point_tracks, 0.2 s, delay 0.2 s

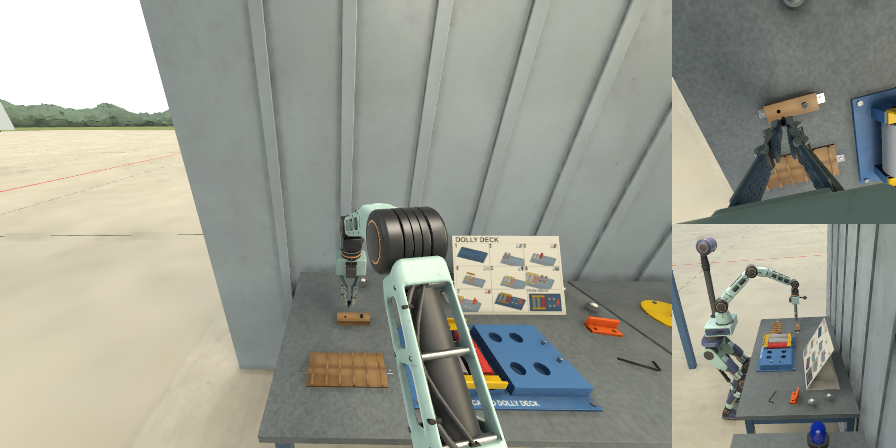R 46 262 783, -1 91 42, 100 1 -1, 10. Base. Camera 664, 0 -91 -41
0: (349.2, 269.7, 0.733)
1: (343.8, 297.9, 0.783)
2: (352.5, 298.0, 0.782)
base: (0.000, 0.000, 0.000)

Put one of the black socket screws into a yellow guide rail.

0: (376.2, 262.3, 0.702)
1: (370.2, 292.3, 0.752)
2: (376.2, 292.3, 0.752)
